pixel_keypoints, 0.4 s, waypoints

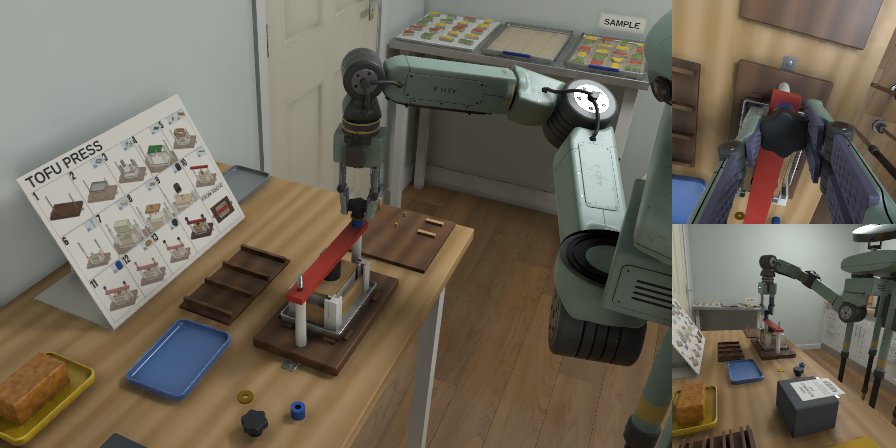R 40 -34 1217, -1 84 54, 97 13 -18, 35. Base. Camera 802, 1 -84 -54

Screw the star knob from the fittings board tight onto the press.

R523381500502467502540474499 B500500500
